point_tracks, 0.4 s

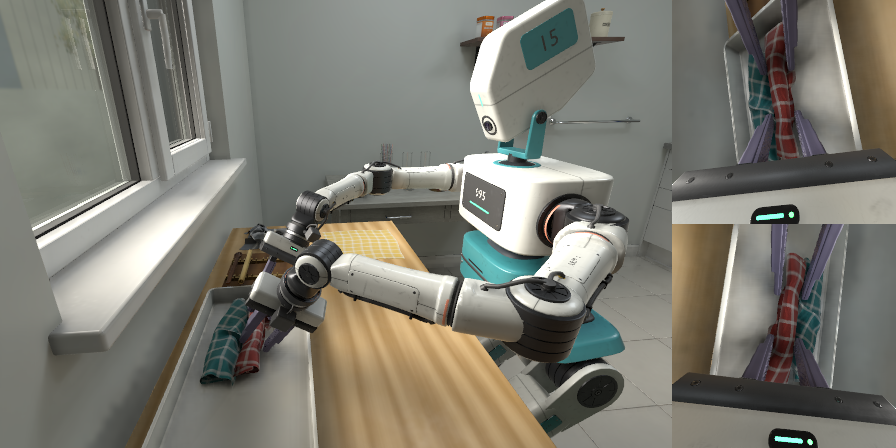R -164 191 794, -43 90 -12, -86 -44 -26, 38. L -155 226 701, -50 64 58, 86 45 25, 38. Base. Camera 485, -1 -94 -34
0: (285.2, 259.8, 0.808)
1: (273.0, 313.9, 0.802)
2: (249.4, 304.0, 0.787)
10: (281.5, 307.7, 0.631)
11: (269.3, 343.9, 0.708)
12: (242.3, 333.0, 0.694)
base: (0.000, 0.000, 0.000)

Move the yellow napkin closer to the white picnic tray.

0: (288.3, 251.0, 0.809)
1: (276.2, 304.9, 0.802)
2: (252.6, 294.9, 0.787)
10: (285.2, 300.1, 0.620)
11: (272.5, 337.7, 0.697)
12: (245.0, 326.6, 0.682)
